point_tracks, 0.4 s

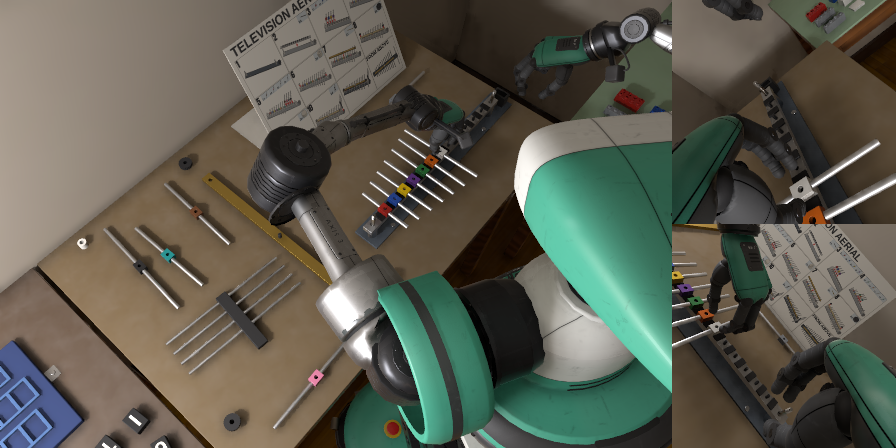R 399 -269 1118, -8 46 88, -94 -33 9, 24, tips 15 28 124, 24 67 125, 6 66 125, -10 40 66, -21 39 60. L 226 -172 1176, 3 48 88, -67 66 -33, 27, tips 15 -25 124, 24 -66 125, 7 -67 126, -10 -41 61, -22 -40 57. Base. Camera 1835, 0 -48 -87
0: (558.9, 44.8, 1.012)
1: (543.7, 92.7, 1.116)
2: (522.6, 86.0, 1.120)
3: (0.015, 0.028, 0.124)
4: (0.024, 0.067, 0.125)
5: (0.006, 0.066, 0.125)
6: (-0.010, 0.040, 0.066)
7: (-0.021, 0.039, 0.060)
10: (450.2, 104.2, 1.070)
11: (435.0, 148.7, 1.168)
12: (448.6, 135.1, 1.183)
13: (0.015, -0.025, 0.124)
14: (0.024, -0.066, 0.125)
15: (0.007, -0.067, 0.126)
16: (-0.010, -0.041, 0.061)
17: (-0.022, -0.040, 0.057)
base: (0.000, 0.000, 0.000)

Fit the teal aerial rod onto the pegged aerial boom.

0: (559.0, 44.8, 1.012)
1: (543.6, 92.6, 1.116)
2: (522.7, 86.0, 1.120)
3: (0.015, 0.029, 0.124)
10: (414.8, 110.0, 1.044)
11: (403.2, 154.9, 1.141)
12: (415.4, 141.2, 1.157)
13: (0.015, -0.028, 0.124)
15: (0.007, -0.068, 0.125)
16: (-0.010, -0.040, 0.064)
17: (-0.022, -0.040, 0.058)
